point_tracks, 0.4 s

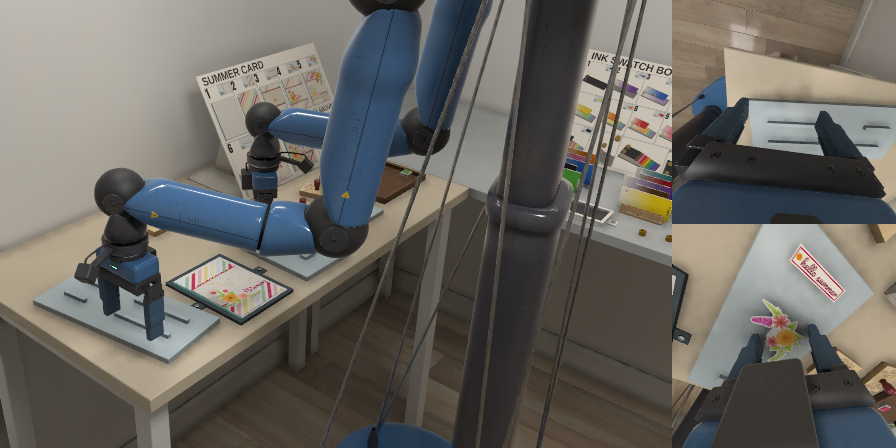R -155 -10 1639, -5 88 48, -16 -48 86, 66. L -327 151 1236, -5 88 47, -80 -32 51, 94. Base. Camera 810, 5 -88 -48
0: (262.8, 167.1, 1.581)
1: (264.1, 228.2, 1.601)
2: (260.8, 209.0, 1.676)
10: (125.7, 252.7, 1.179)
11: (108.8, 303.8, 1.265)
12: (155.9, 330.6, 1.207)
base: (0.000, 0.000, 0.000)

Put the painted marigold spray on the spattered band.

0: (262.8, 167.2, 1.581)
1: (263.9, 227.9, 1.603)
2: (260.7, 209.4, 1.674)
